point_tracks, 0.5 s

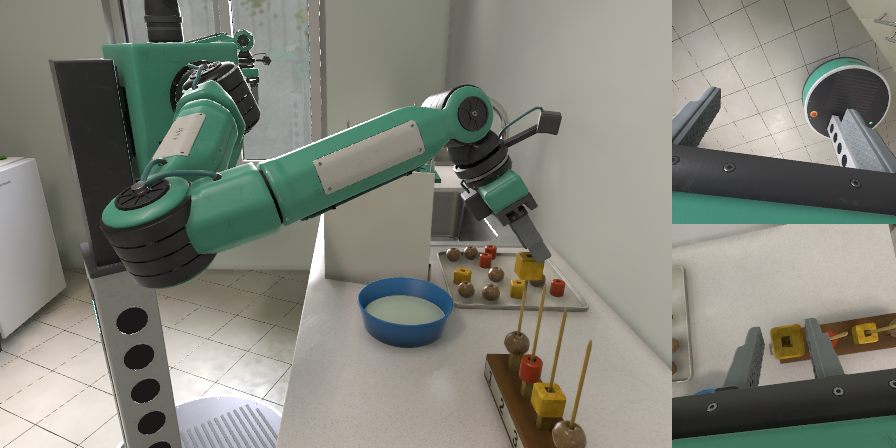R 268 28 633, 58 77 26, -4 35 -94, 38. L -312 -429 1659, 1 93 36, 55 29 -78, 110. Base. Camera 1409, -1 -93 -36
0: (488.6, 173.4, 0.602)
1: (524.9, 235.9, 0.661)
2: (540.1, 252.7, 0.606)
10: (244.7, 67.1, 1.616)
11: (254.9, 104.3, 1.608)
12: (240.2, 101.0, 1.710)
base: (0.000, 0.000, 0.000)

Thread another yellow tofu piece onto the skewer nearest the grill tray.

0: (490.1, 170.7, 0.600)
1: (529.4, 236.9, 0.647)
2: (538.2, 246.4, 0.616)
10: (244.7, 67.2, 1.616)
11: (254.9, 104.4, 1.608)
12: (240.2, 101.0, 1.710)
